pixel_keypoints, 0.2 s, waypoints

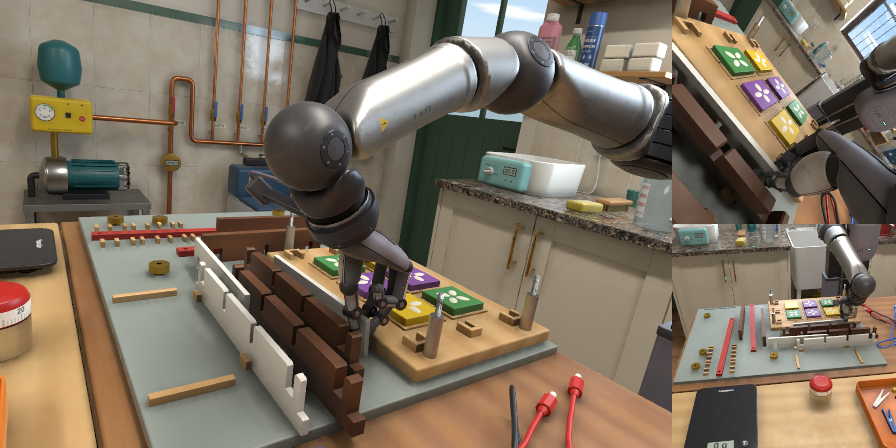R 28 99 470, -12 96 25, 81 -5 58, 2, tips 13 29 106, 17 44 105, 4 44 105, -9 34 56. Base. Camera 261, 12 -96 -25

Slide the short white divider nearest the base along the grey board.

R565488436540666444553661440t501508498i500495498m500495497r500500500 B500500500
